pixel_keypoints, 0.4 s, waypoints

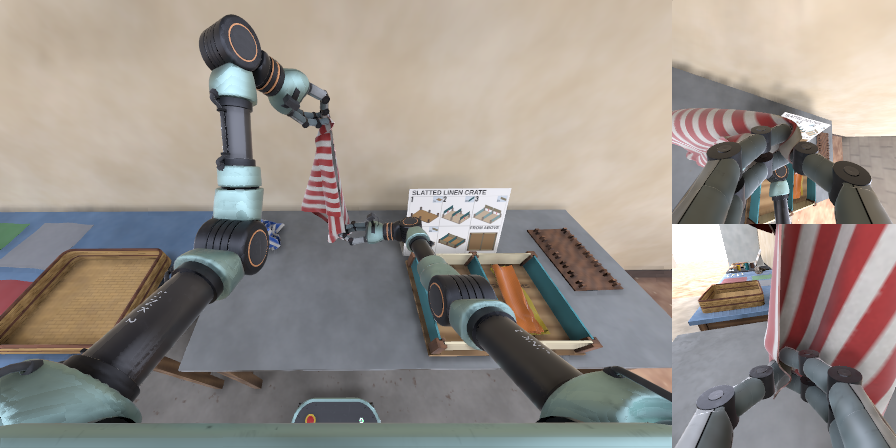R 26 35 813, -93 6 36, 21 -73 66, 0, tips 0 -6 146, 12 4 148, -12 4 147. L -32 -262 545, 57 5 82, 74 -46 -49, 0, tips 0 5 145, 12 -2 147, -12 0 146. Base. Head 0 48. Camera 852, 0 -67 -74

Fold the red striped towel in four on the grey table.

R544509493511516500512510499t500531480i500472484m500475485 L448301499489337497480347504t500471480i500523486m500522486 B500500500
